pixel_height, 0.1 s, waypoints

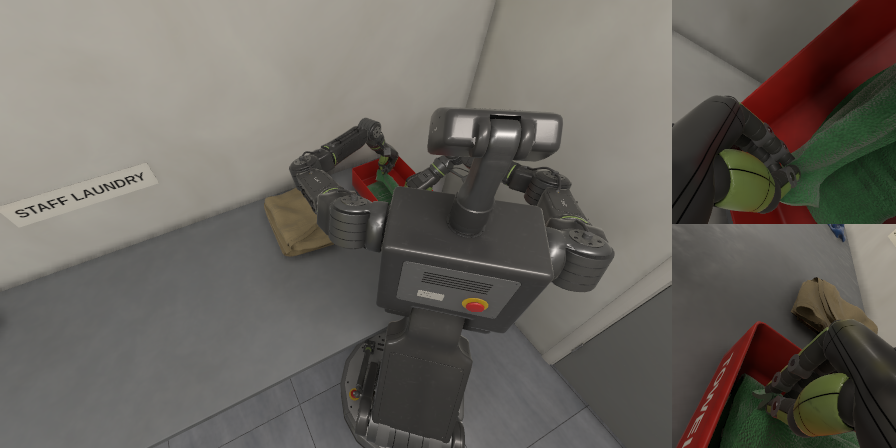R 237 868 800, -18 98 -5, -90 -18 -40, 0, tips 15 39 125, 22 52 126, 3 50 126, -13 47 122, -27 48 109. L 150 867 982, -17 98 -4, -89 -17 -43, 0, tips 18 -46 122, 17 -60 127, 3 -51 124, -13 -48 122, -27 -50 109. Base. Camera 973, -3 77 64, 100 4 0

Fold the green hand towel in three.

R420185193514501488500t505534483i497478490m502490495 L388151194507500494500t502476487i503523491m501506496r500499500l500501500 B500500500
